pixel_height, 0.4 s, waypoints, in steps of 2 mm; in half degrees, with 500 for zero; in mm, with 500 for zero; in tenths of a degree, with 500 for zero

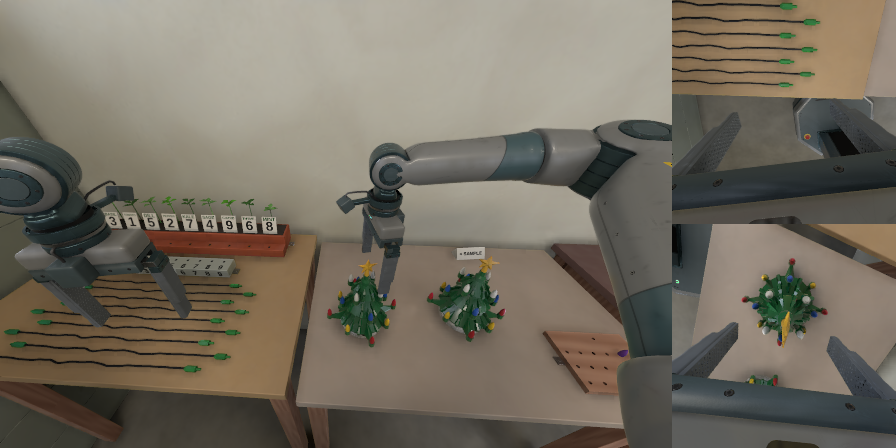R 96 409 395, 0 100 0, -17 0 99, 128. L -342 359 234, 0 100 0, 99 0 12, 128. Base. Camera 1372, 0 58 82, 100 0 0

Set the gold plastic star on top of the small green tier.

R413254494500500500500 L142312507500500500500 B500500500
